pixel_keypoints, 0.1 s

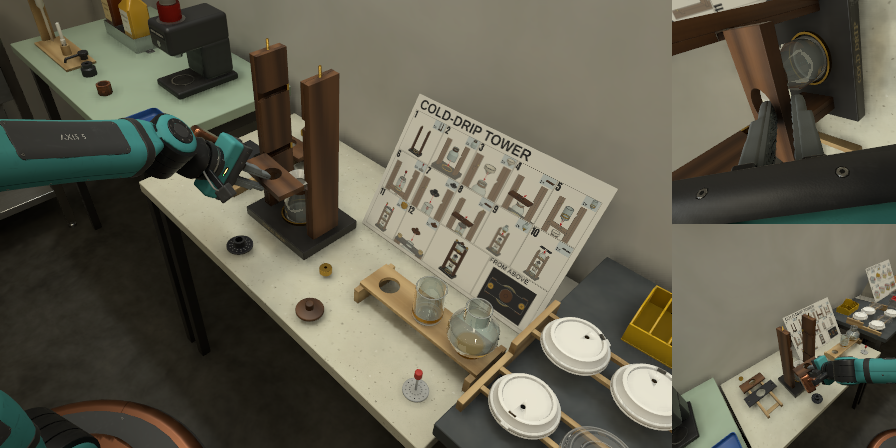R -148 -85 1062, 59 18 79, -51 84 19, 15. Base. Camera 804, 0 -75 -67

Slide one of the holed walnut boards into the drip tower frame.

R380407503430422504422440503 B500500500
